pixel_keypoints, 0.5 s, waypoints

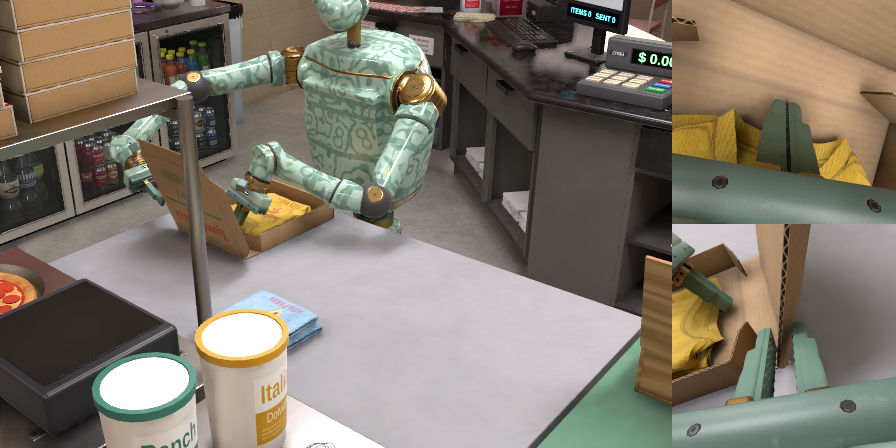R -448 -66 2173, 62 66 -43, -76 35 -55, 16. L -268 11 2157, -46 86 23, -74 -51 44, 0. Base. Camera 1810, -1 -90 -43

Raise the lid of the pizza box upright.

R306416499336454499323462497 L423411502398467503406475501 B500499500
